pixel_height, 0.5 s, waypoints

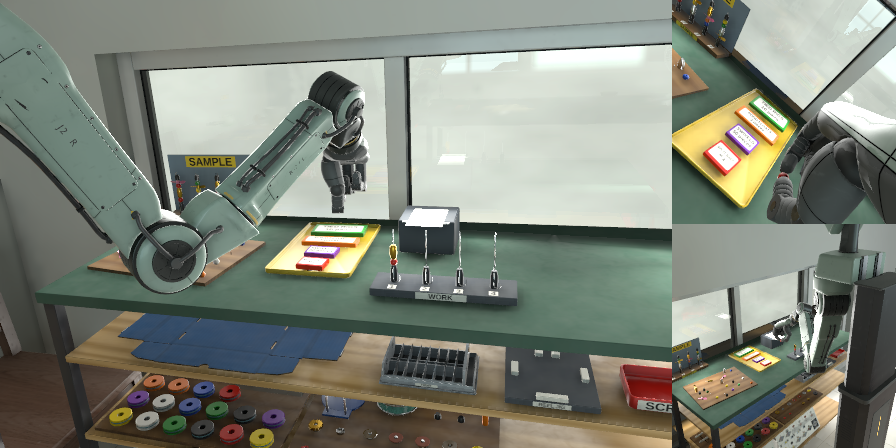R -11 321 1017, 0 100 6, 13 -6 99, 0, tips 23 42 129, 24 68 132, 8 53 80, -14 50 72. Base. Camera 466, -2 32 95, 100 6 0

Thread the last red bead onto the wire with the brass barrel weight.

R389216143500518499500t499503499i501495497m500500500r500499501 B500500500
